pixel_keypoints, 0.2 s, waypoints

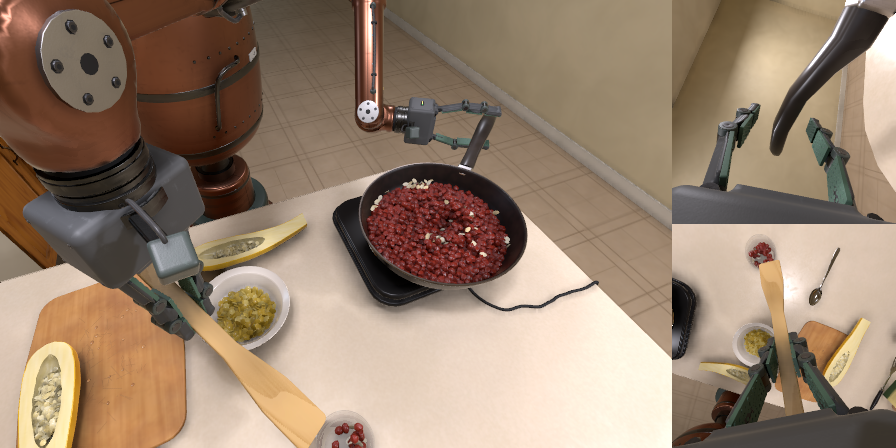R -156 93 378, 0 68 73, -48 64 -59, 18. L 346 -221 822, 98 14 -15, 2 65 76, 76. Camera 1548, -1 -66 -75

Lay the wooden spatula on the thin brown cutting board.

R263491590323596546307615578 L586346503632381506644324500
